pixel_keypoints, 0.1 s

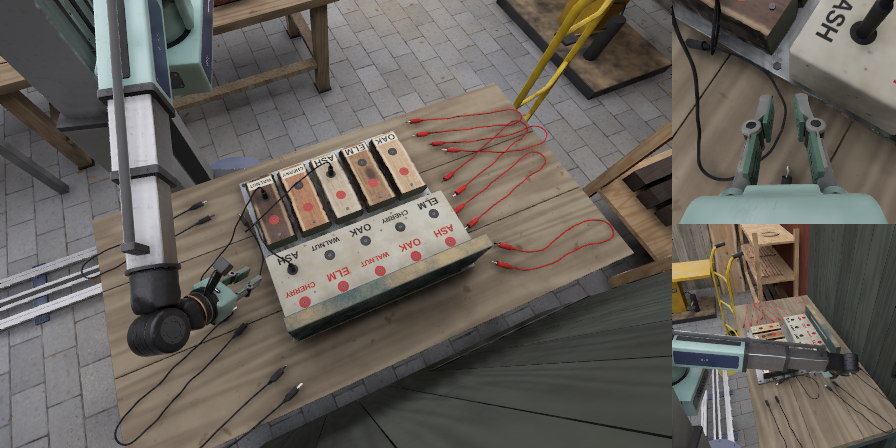R -191 119 750, 41 -24 88, 82 52 -24, 22. Base. Camera 1606, -1 -41 -91

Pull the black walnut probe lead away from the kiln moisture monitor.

R381614538411571533425586533 B500500500
